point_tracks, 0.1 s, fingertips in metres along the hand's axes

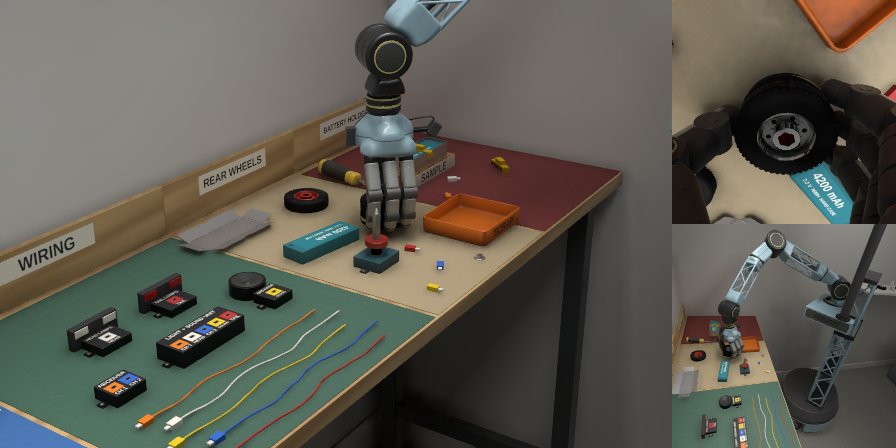R 83 -29 1797, 2 92 39, 18 38 -91, 77, tips 0 -50 176, 30 40 178, 0 50 178, -30 40 178. Base. Camera 712, -2 -92 -39
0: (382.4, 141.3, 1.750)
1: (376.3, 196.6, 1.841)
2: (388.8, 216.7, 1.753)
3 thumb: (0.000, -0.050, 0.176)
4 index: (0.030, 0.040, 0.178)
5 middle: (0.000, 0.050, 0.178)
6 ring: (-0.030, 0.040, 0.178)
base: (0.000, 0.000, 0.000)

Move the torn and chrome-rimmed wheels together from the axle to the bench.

0: (382.5, 145.7, 1.753)
1: (377.3, 202.2, 1.837)
2: (387.8, 219.5, 1.762)
3 thumb: (0.000, -0.029, 0.173)
4 index: (0.030, 0.031, 0.177)
5 middle: (0.000, 0.035, 0.177)
6 ring: (-0.030, 0.032, 0.177)
